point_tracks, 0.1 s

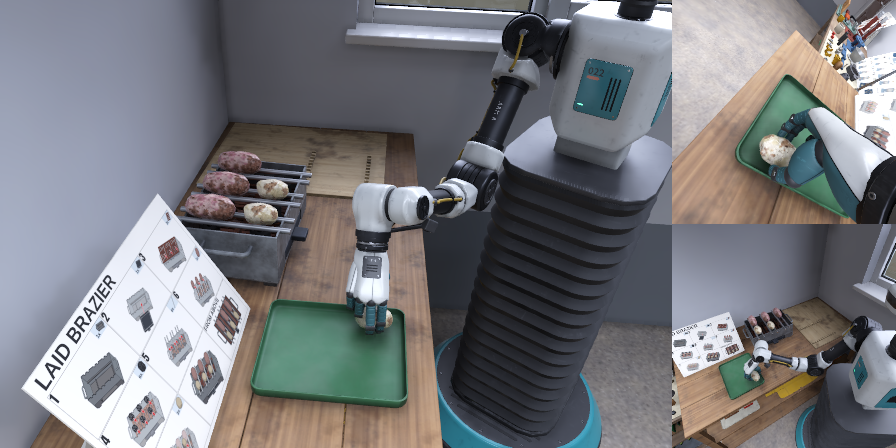R 74 178 1025, -2 75 66, -9 66 -75, 44, tips 15 16 124, 24 74 125, 7 74 126, -10 40 66, -21 39 59. Base. Camera 1561, 3 -82 -57
0: (378.0, 272.2, 0.945)
1: (373.8, 302.1, 1.049)
2: (372.7, 328.1, 1.001)
3: (0.015, 0.016, 0.124)
4: (0.024, 0.074, 0.125)
5: (0.007, 0.074, 0.126)
6: (-0.010, 0.040, 0.066)
7: (-0.021, 0.039, 0.059)
base: (0.000, 0.000, 0.000)

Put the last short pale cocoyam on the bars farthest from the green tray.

0: (378.0, 272.1, 0.945)
1: (373.6, 305.2, 1.043)
2: (372.8, 324.7, 1.007)
3: (0.015, 0.025, 0.123)
4: (0.023, 0.073, 0.125)
5: (0.006, 0.073, 0.125)
6: (-0.010, 0.040, 0.064)
7: (-0.021, 0.039, 0.057)
